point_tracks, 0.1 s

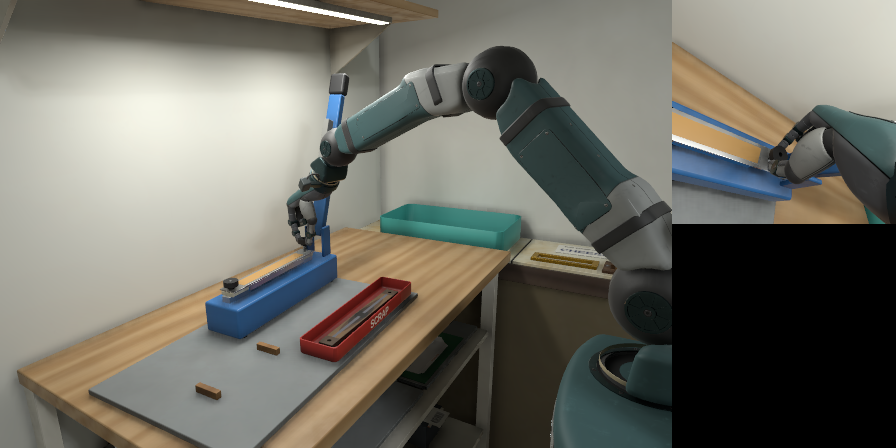R -72 32 1078, 3 97 26, -66 -17 73, 10, tips 15 30 124, 15 65 125, 7 45 63. Base. Camera 435, -4 -96 -26
0: (299.8, 184.1, 1.047)
1: (306.8, 238.5, 1.067)
2: (298.5, 235.8, 1.089)
3: (0.015, 0.030, 0.124)
4: (0.015, 0.065, 0.125)
5: (0.007, 0.045, 0.063)
base: (0.000, 0.000, 0.000)

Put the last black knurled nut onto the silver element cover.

0: (299.9, 186.2, 1.048)
1: (305.4, 240.1, 1.072)
2: (300.0, 238.3, 1.086)
3: (0.016, 0.044, 0.120)
4: (0.017, 0.052, 0.121)
5: (0.007, 0.044, 0.063)
base: (0.000, 0.000, -0.001)
